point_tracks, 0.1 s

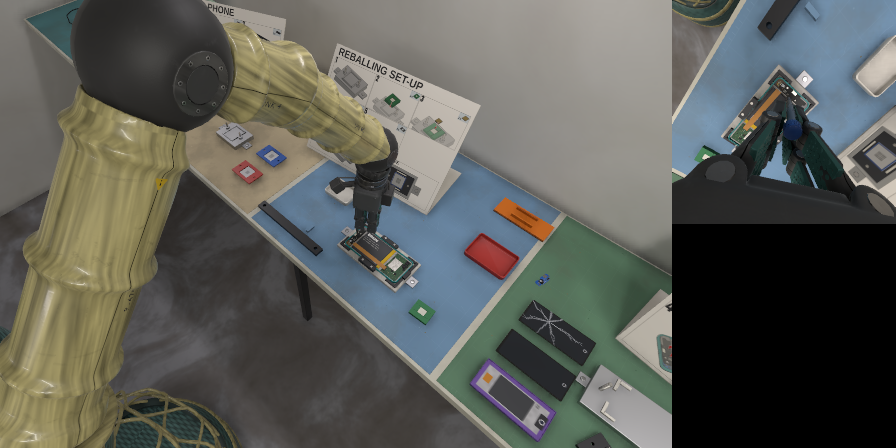R 73 -5 938, 0 59 81, 33 -77 55, 8. Base. Camera 856, -1 -58 -81
0: (369.6, 187.0, 0.841)
1: (364.4, 225.5, 0.930)
2: (367.8, 216.4, 0.946)
base: (0.000, 0.000, 0.000)

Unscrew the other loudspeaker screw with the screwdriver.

0: (369.5, 185.7, 0.844)
1: (365.5, 224.0, 0.934)
2: (366.8, 215.3, 0.949)
